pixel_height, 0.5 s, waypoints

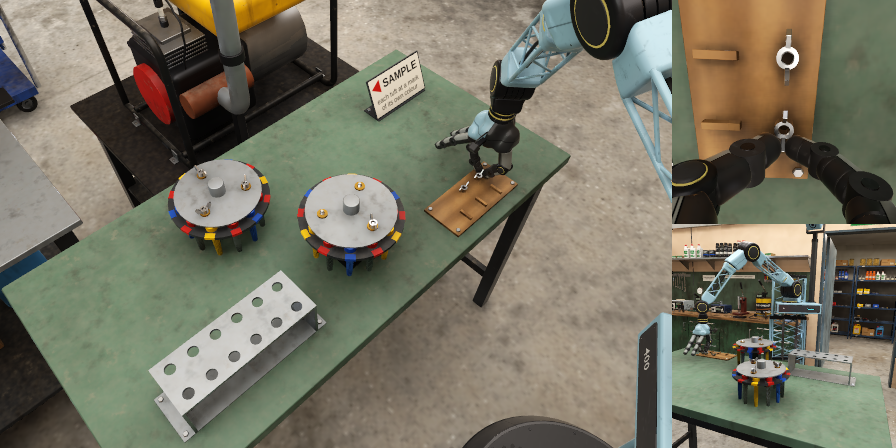R 375 1000 915, 0 100 0, -67 0 74, 2, tips 0 -15 176, 30 124 157, 0 11 178, -30 124 158. Base. Camera 1036, 0 80 59, 100 0 0

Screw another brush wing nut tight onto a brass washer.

R484164048500500500498t500509496i500492507m500485494r500490508 B500500500
